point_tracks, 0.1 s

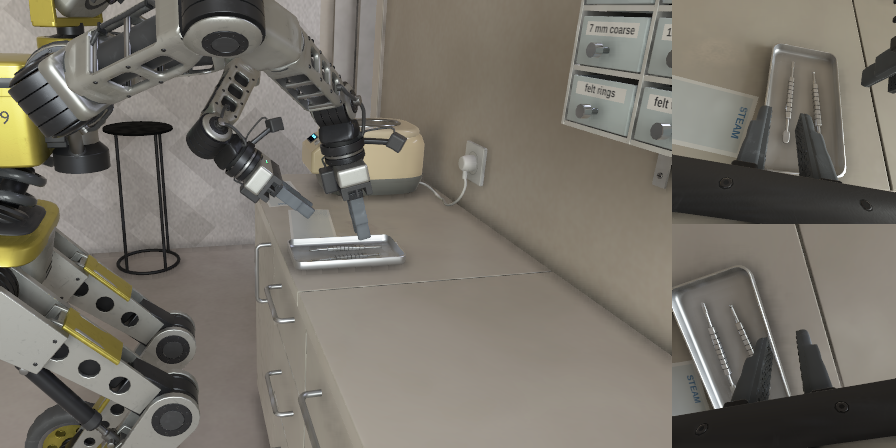R 41 7 962, 22 90 37, 15 35 -93, 24. L -55 -30 1048, 76 56 33, 15 34 -93, 24. Camera 415, 4 -94 -34
0: (344.7, 158.5, 0.917)
1: (357.6, 222.6, 0.982)
2: (362.8, 232.0, 0.941)
10: (250.7, 166.6, 1.008)
11: (305.7, 210.4, 1.028)
12: (303.1, 202.7, 1.069)

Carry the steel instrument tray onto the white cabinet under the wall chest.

0: (343.1, 170.7, 0.940)
1: (359.8, 230.6, 1.007)
2: (366.3, 240.1, 0.967)
10: (244.8, 177.8, 1.021)
11: (299.6, 219.9, 1.046)
12: (296.1, 212.0, 1.086)
